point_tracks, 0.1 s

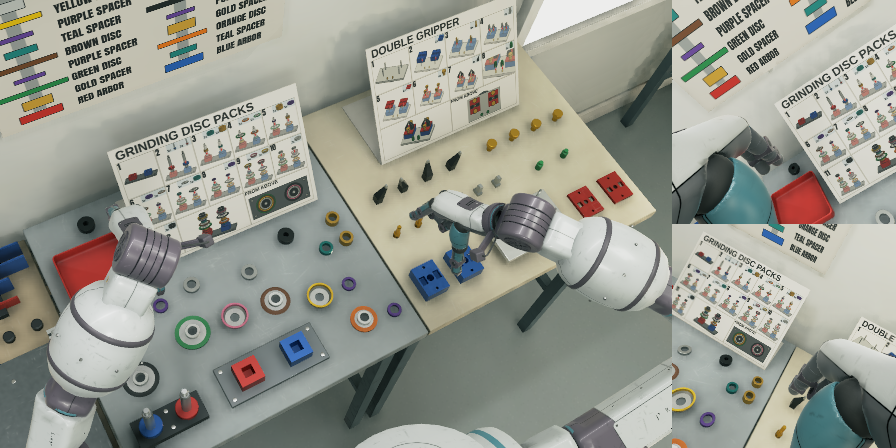R 198 30 1654, -23 51 83, -56 -77 32, 83, tips 21 -14 152, 22 125 154, 8 54 93. L -352 55 1507, -11 48 87, 50 78 -37, 119, tips 21 14 152, 30 -130 154, 6 -130 154. Base. Camera 1676, 11 -48 -87
0: (455.7, 206.5, 1.555)
1: (449.9, 258.6, 1.638)
2: (419.1, 218.4, 1.671)
3: (0.021, -0.014, 0.152)
4: (0.022, 0.125, 0.154)
5: (0.008, 0.054, 0.093)
10: (134.2, 221.6, 1.402)
11: (157.1, 284.5, 1.481)
12: (125.1, 223.2, 1.532)
13: (0.021, 0.014, 0.152)
14: (0.030, -0.130, 0.154)
15: (0.006, -0.130, 0.154)
base: (0.000, 0.000, 0.000)

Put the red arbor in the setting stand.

0: (455.6, 209.7, 1.555)
1: (447.4, 262.7, 1.635)
2: (415.3, 222.8, 1.666)
3: (0.021, -0.013, 0.152)
4: (0.022, 0.130, 0.153)
10: (134.2, 221.6, 1.402)
11: (157.1, 284.4, 1.481)
12: (125.1, 223.2, 1.532)
